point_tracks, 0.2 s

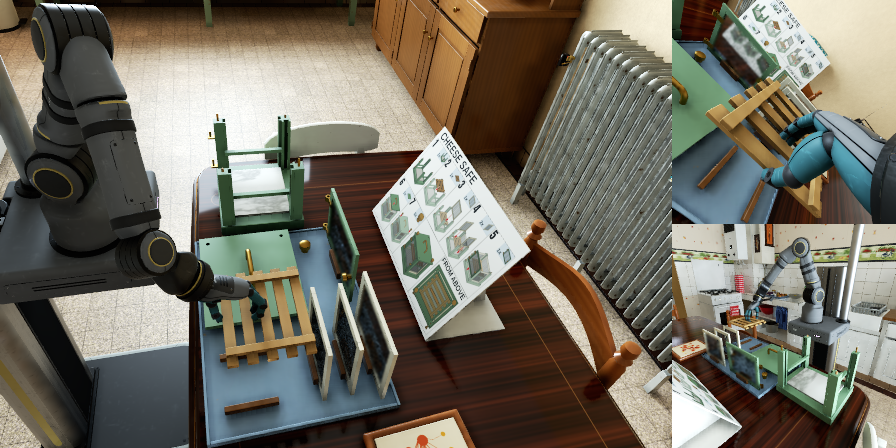R -172 155 835, -4 72 69, 97 -13 20, 45, tips 13 12 104, 18 69 105, 4 70 105. Base. Camera 889, 8 -72 -69
0: (227.4, 267.4, 0.752)
1: (215.8, 316.6, 0.828)
2: (254.0, 310.1, 0.841)
3: (0.013, 0.012, 0.104)
4: (0.018, 0.069, 0.105)
5: (0.004, 0.070, 0.105)
base: (0.000, 0.000, 0.000)

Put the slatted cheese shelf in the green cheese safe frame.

0: (253.2, 222.6, 0.748)
1: (243.8, 275.3, 0.826)
2: (273.0, 270.7, 0.836)
3: (0.014, 0.031, 0.101)
4: (0.018, 0.056, 0.103)
5: (0.004, 0.063, 0.104)
